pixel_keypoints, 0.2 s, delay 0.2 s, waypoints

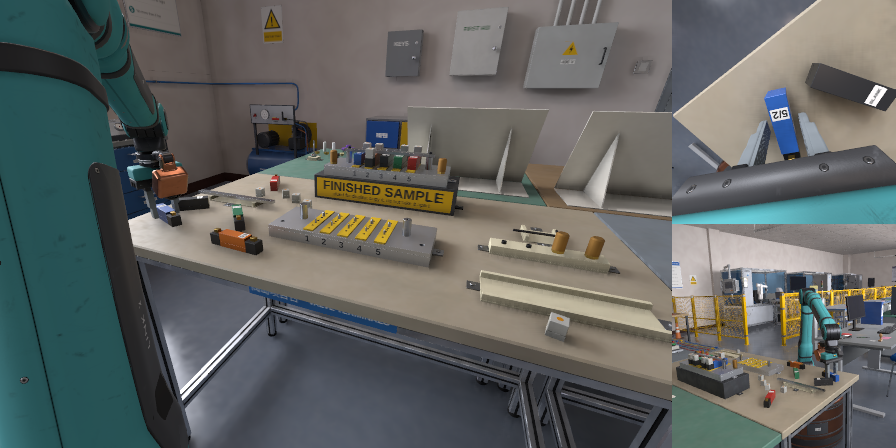R -441 -34 793, -1 92 39, 67 -29 68, 41. Base. Camera 1107, 1 -92 -39

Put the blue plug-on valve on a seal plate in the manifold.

R319409499325480517334477483 B500500500
